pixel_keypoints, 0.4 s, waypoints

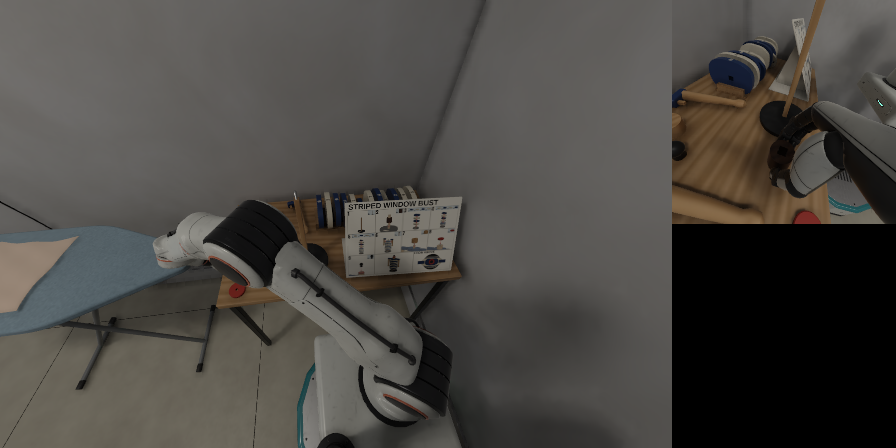R -291 133 843, -1 33 94, 100 0 1, 40, tips 21 37 176, 34 98 178, 8 97 177, -14 58 83, -31 58 75. Base. Camera 809, 0 -64 -76

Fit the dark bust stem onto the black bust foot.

R413525381419538398432538398t502521495i498487497m500491497r499502497l500501498 B500500500
